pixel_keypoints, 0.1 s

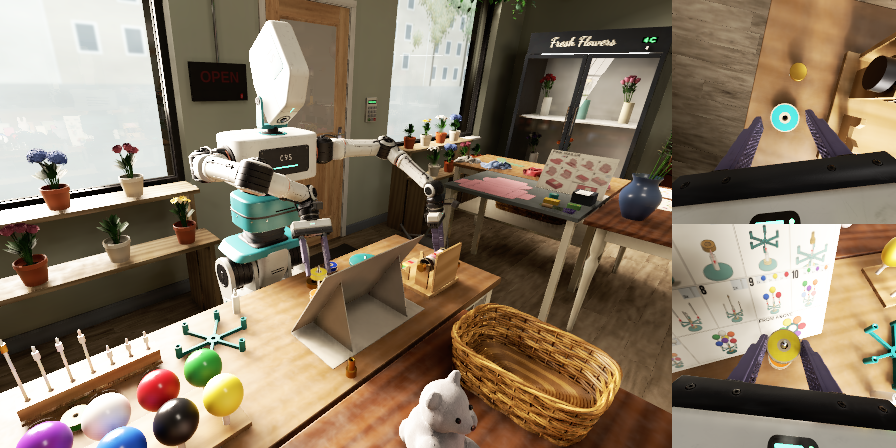R -56 151 1161, 17 96 -22, -94 10 -31, 55. L 440 101 1547, 17 94 29, -43 33 -84, 72. Base. Camera 733, 3 -92 -38

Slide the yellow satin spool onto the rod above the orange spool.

R476533514491584513471589516 L599494500 B500500500
